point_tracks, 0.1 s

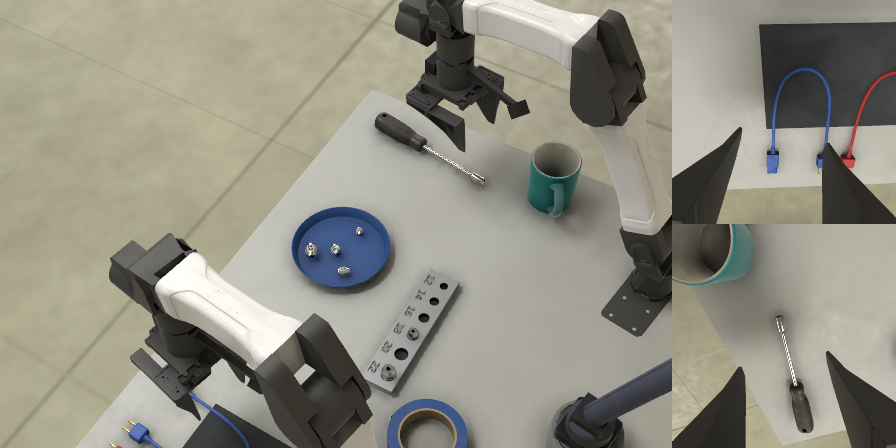R 225 -148 1550, 9 62 78, -67 62 -42, 75. L -158 229 1299, 5 63 78, -71 57 -42, 75. Camera 1282, -6 -60 -80
0: (477.7, 74.9, 1.457)
1: (493.5, 113.4, 1.570)
2: (457.6, 147.7, 1.530)
10: (203.6, 346.3, 1.206)
11: (190.3, 416.9, 1.280)
12: (244.0, 371.3, 1.319)

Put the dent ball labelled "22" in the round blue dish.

0: (477.7, 74.9, 1.457)
1: (492.7, 114.2, 1.569)
2: (458.4, 146.9, 1.531)
